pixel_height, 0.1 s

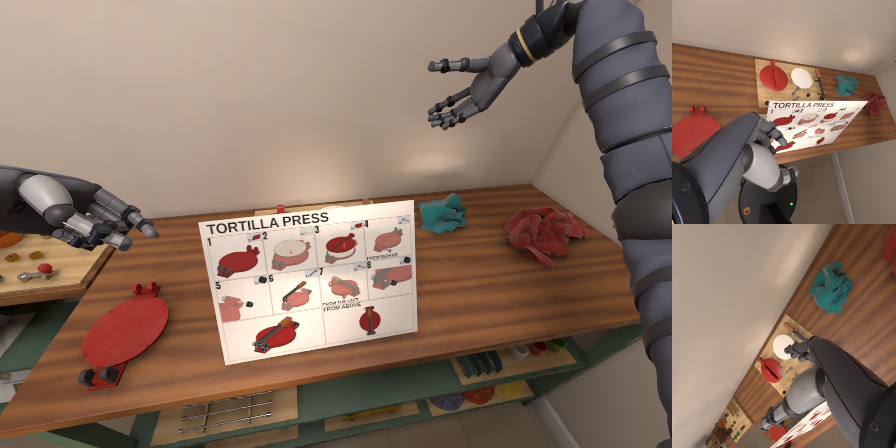R 197 123 555, -94 29 17, 33 82 46, 96, tips 15 -12 123, 21 106 124, 4 106 125, -13 107 122, -28 104 102. L -243 205 222, 81 55 -20, 13 -50 -85, 22, tips 15 -21 125, 15 -72 125, 6 -43 74, -10 -40 66, -22 -39 59. Base. Head 0 40. Camera 561, 0 65 76, 100 0 0

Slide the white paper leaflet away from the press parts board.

R433091438t500500500 L141243334500500500501t500500499i500500500m500500501r500500500l500500500 E499500
